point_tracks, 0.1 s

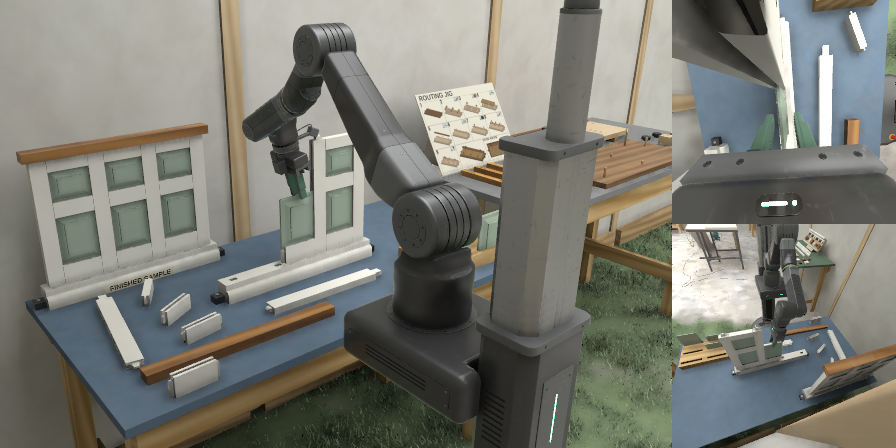R -101 -85 1784, 20 84 51, 63 29 -73, 28. Base. Camera 821, 0 -93 -37
0: (286.8, 151.4, 1.723)
1: (292.4, 189.1, 1.801)
2: (302.7, 193.6, 1.766)
base: (0.000, 0.000, 0.000)

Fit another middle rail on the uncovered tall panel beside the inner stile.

0: (281.5, 144.0, 1.699)
1: (286.6, 182.2, 1.779)
2: (298.5, 187.2, 1.740)
